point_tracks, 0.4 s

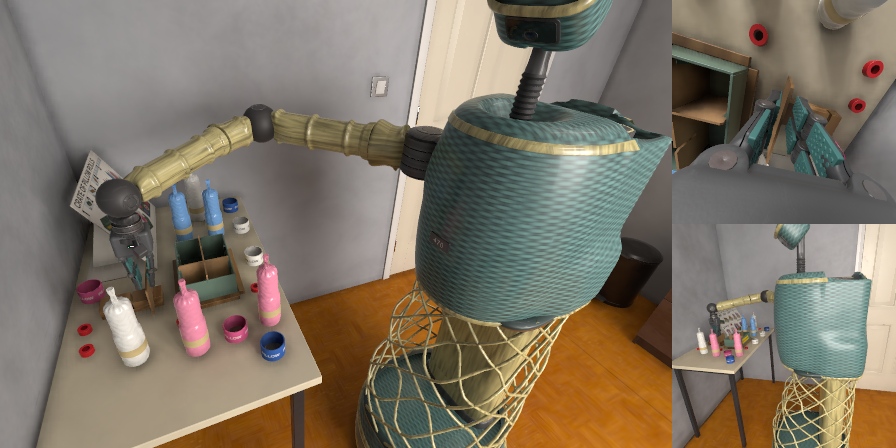R -495 137 895, -5 85 53, -91 18 -37, 18. Base. Camera 737, 5 -84 -54
0: (131.1, 238.0, 0.832)
1: (151.5, 274.5, 0.902)
2: (135.0, 278.0, 0.888)
base: (0.000, 0.000, 0.000)

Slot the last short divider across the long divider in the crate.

0: (132.9, 243.5, 0.841)
1: (152.8, 279.3, 0.911)
2: (136.6, 282.8, 0.897)
